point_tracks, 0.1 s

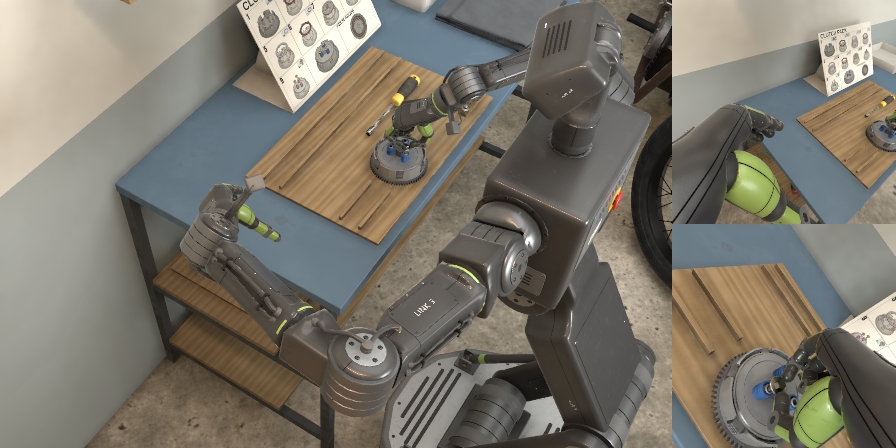R 159 -176 1884, -4 59 81, -99 -14 5, 4, tips 18 33 106, 19 61 107, 6 44 68, -10 41 60, -21 41 54. L -137 -17 1394, 50 18 85, 61 63 -49, 96, tips 15 12 123, 21 -106 124, 4 -106 125, -13 -107 122, -28 -104 102. Base. Camera 1434, 1 -63 -78
0: (411.3, 108.5, 1.787)
1: (410.4, 146.2, 1.884)
2: (399.8, 144.8, 1.885)
3: (0.018, 0.033, 0.106)
4: (0.019, 0.061, 0.107)
5: (0.006, 0.044, 0.068)
6: (-0.010, 0.041, 0.060)
7: (-0.021, 0.041, 0.054)
10: (208.3, 198.2, 1.292)
11: (272.9, 234.8, 1.365)
12: (234.3, 191.8, 1.422)
13: (0.015, 0.012, 0.123)
14: (0.021, -0.106, 0.124)
15: (0.004, -0.106, 0.125)
16: (-0.013, -0.107, 0.122)
17: (-0.028, -0.104, 0.102)
base: (0.000, 0.000, 0.000)

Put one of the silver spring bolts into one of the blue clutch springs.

0: (411.2, 109.5, 1.792)
1: (409.7, 147.4, 1.887)
2: (400.1, 146.1, 1.888)
3: (0.018, 0.035, 0.105)
4: (0.019, 0.059, 0.107)
5: (0.007, 0.044, 0.068)
6: (-0.010, 0.041, 0.059)
7: (-0.021, 0.040, 0.054)
10: (208.2, 198.5, 1.292)
11: (272.9, 235.0, 1.365)
12: (234.3, 192.0, 1.422)
